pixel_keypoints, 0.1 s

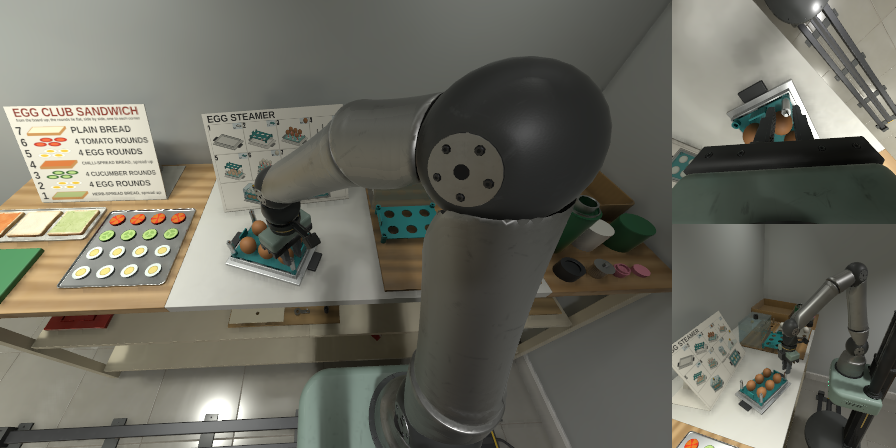R -107 79 630, -1 65 76, -64 58 -50, 24. Base. Head -2 49. Camera 627, 0 -65 -76

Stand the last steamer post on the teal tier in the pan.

R463484477474526481462543480 E499500
